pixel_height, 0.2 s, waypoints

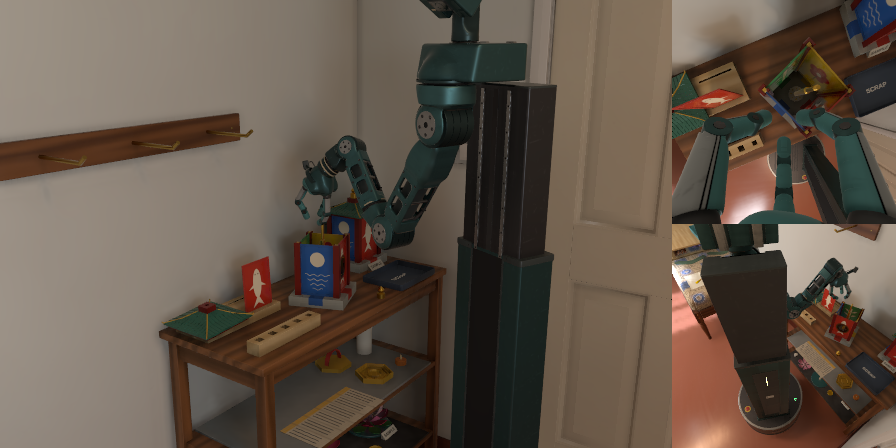R -63 500 1927, -14 93 33, 99 14 4, 34, tips 0 -25 152, 22 13 153, -22 13 153. Base. Camera 782, 0 26 96, 100 1 0

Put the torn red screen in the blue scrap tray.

R340211276466541497500t500499501i500500500m499500500 B500500500
